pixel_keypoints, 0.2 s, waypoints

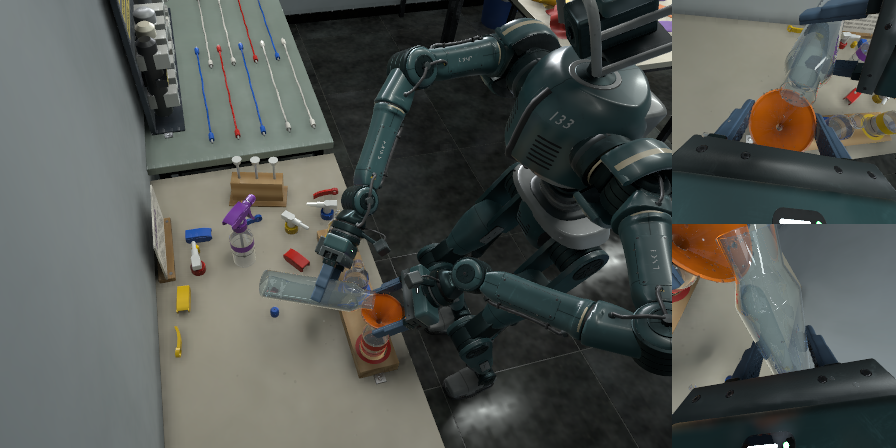R -29 144 1017, -37 92 -11, -20 -20 -96, 55. L 85 177 1021, -78 40 49, 0 -77 64, 79. Base. Camera 1087, 4 -63 -78

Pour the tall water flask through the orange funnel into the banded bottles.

R505524505489610501479606508 L593600500540601498543662502 B500500500
